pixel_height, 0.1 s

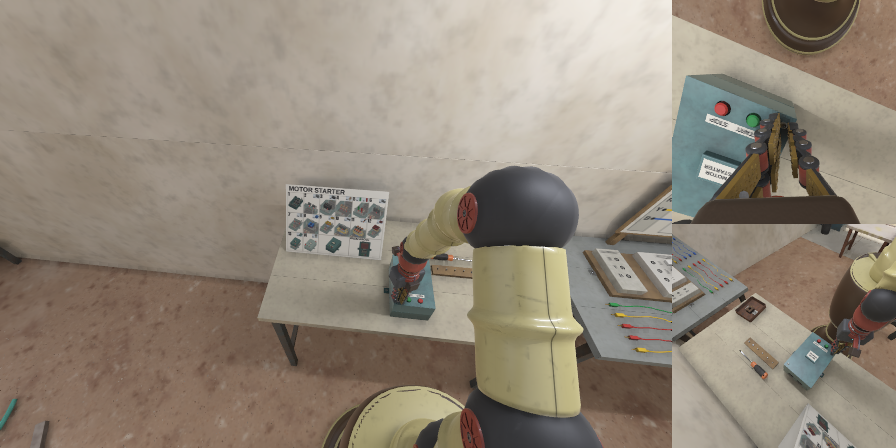R 214 850 422, 0 100 0, -95 0 -31, 9. Base. Camera 972, 0 75 67, 100 0 0

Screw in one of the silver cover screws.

R397296123500500500514 B500500500
